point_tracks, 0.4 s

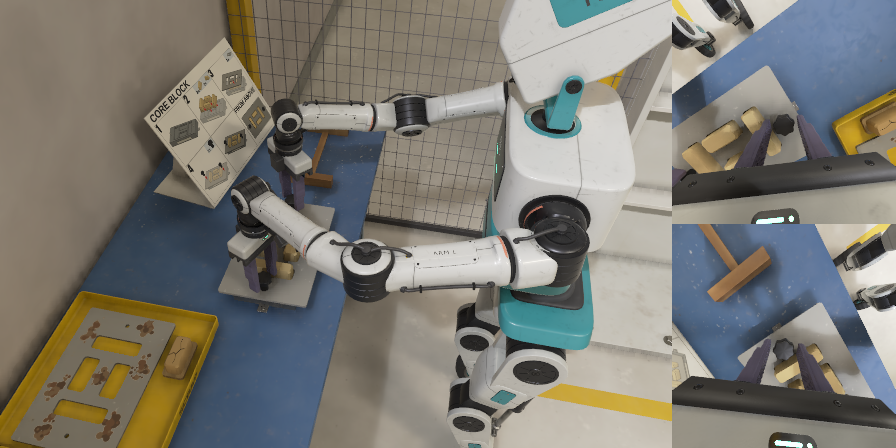R -110 -65 1485, 1 68 73, 58 59 -56, 48. L -164 121 1309, 0 69 73, -57 60 -56, 48. Base. Camera 1942, 0 -69 -73
0: (289.2, 162.0, 1.397)
1: (285.0, 190.1, 1.504)
2: (299.4, 205.2, 1.466)
10: (257.0, 241.5, 1.222)
11: (252.3, 286.7, 1.290)
12: (271.9, 267.1, 1.328)
base: (0.000, 0.000, 0.000)

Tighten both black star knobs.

0: (289.4, 162.1, 1.397)
1: (283.9, 190.9, 1.502)
2: (300.7, 204.7, 1.467)
10: (257.0, 241.4, 1.222)
11: (253.7, 287.3, 1.289)
12: (270.6, 266.3, 1.330)
